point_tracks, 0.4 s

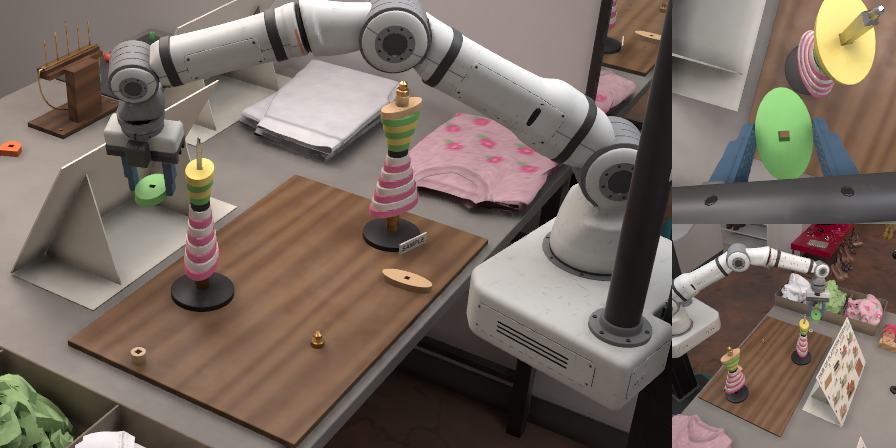R -288 -63 1757, 0 69 72, 98 14 -12, 49. Camera 1144, 4 -85 -52
0: (141.9, 125.5, 1.671)
1: (130.0, 180.2, 1.762)
2: (172.3, 185.9, 1.753)

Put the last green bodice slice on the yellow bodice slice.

0: (162.8, 69.3, 1.652)
1: (150.2, 128.5, 1.741)
2: (188.2, 131.1, 1.739)
